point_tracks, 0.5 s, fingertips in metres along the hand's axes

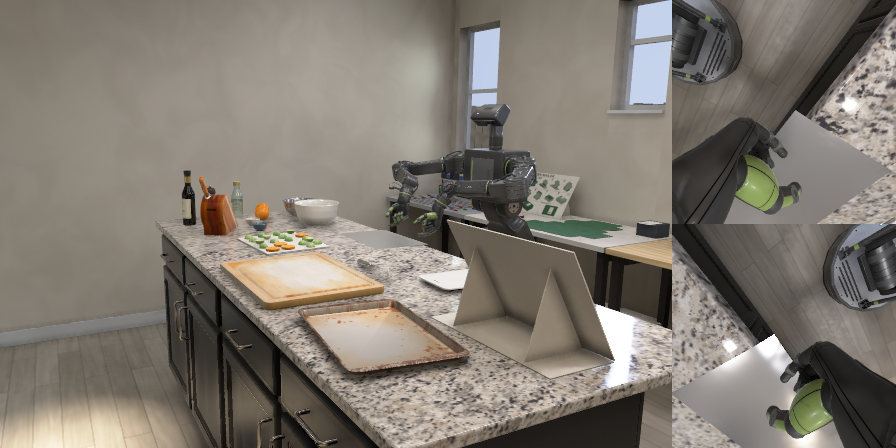R 249 -19 2729, -64 50 -58, 31 86 40, 21, tips 15 22 124, 15 71 125, 6 44 74, -10 40 66, -21 39 59. L 352 20 2512, -92 38 -5, -36 -90 -26, 22, tips 15 -22 124, 15 -73 125, 6 -44 74, -10 -40 66, -21 -39 59. Base. Camera 534, 0 -98 -18
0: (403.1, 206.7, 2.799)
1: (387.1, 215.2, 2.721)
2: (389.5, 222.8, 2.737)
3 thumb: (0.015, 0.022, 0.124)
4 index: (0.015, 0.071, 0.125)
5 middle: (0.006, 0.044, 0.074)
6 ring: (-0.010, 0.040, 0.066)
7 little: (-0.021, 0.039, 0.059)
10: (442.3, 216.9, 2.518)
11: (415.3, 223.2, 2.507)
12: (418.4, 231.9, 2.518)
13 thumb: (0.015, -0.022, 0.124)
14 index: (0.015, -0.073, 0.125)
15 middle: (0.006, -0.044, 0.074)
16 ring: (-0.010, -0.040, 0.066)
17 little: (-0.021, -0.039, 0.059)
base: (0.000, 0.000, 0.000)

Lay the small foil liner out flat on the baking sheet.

0: (413.1, 219.3, 2.838)
1: (397.2, 224.4, 2.755)
2: (398.3, 232.2, 2.769)
3 thumb: (0.015, 0.023, 0.124)
4 index: (0.015, 0.072, 0.125)
5 middle: (0.007, 0.044, 0.075)
7 little: (-0.021, 0.039, 0.060)
10: (452.8, 231.4, 2.555)
11: (426.0, 234.3, 2.540)
12: (427.4, 241.7, 2.546)
13 thumb: (0.015, -0.024, 0.123)
14 index: (0.016, -0.069, 0.125)
